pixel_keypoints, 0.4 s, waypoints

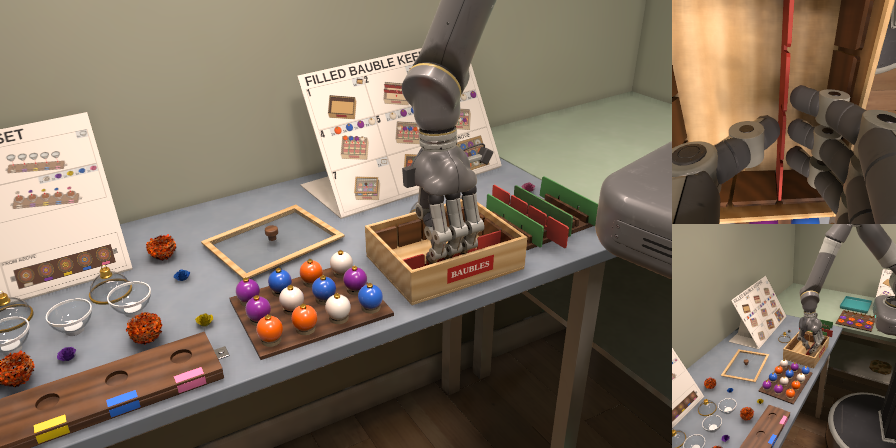R 183 34 1126, 11 91 41, 39 34 -86, 6, tips 0 -16 176, 30 14 178, 0 14 178, -30 14 178. Base. Camera 1455, -7 -87 -49

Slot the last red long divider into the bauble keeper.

R607407494605501496613511492t500500500i500500500m500500500r500500500 B500500500
